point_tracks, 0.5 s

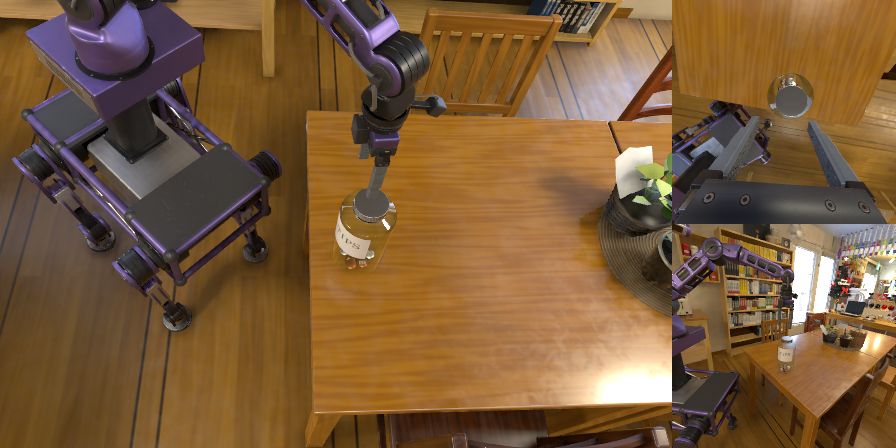R 55 -89 894, -10 49 87, 14 87 -47, 71. Camera 1717, 10 -49 -87
0: (379.5, 125.3, 0.790)
1: (362.8, 149.8, 0.916)
2: (371.9, 193.3, 0.873)

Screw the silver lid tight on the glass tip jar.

0: (356.7, 100.3, 0.778)
1: (342.4, 126.5, 0.906)
2: (351.7, 174.0, 0.858)
